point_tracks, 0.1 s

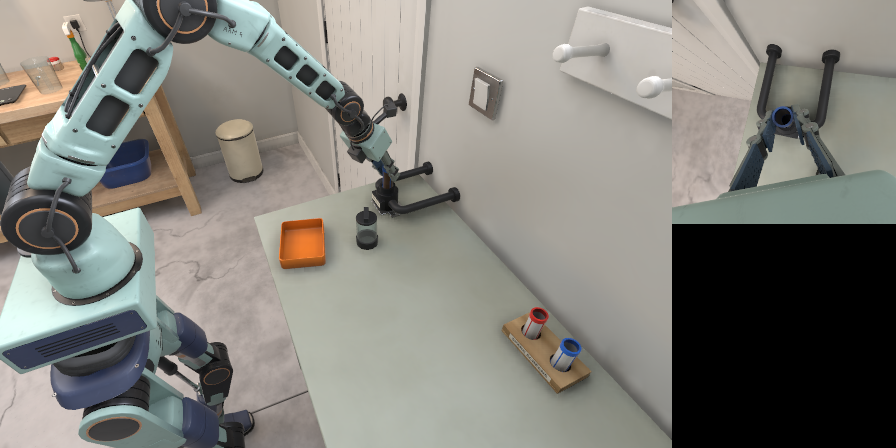R 134 -138 994, 43 37 82, 70 44 -56, 29. Base. Camera 697, -8 -73 -67
0: (369.9, 145.2, 0.895)
1: (379.0, 166.6, 1.008)
2: (393.7, 173.4, 0.980)
base: (0.000, 0.000, 0.000)

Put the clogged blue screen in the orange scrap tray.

0: (369.6, 141.7, 0.890)
1: (379.3, 163.8, 1.002)
2: (393.1, 170.1, 0.976)
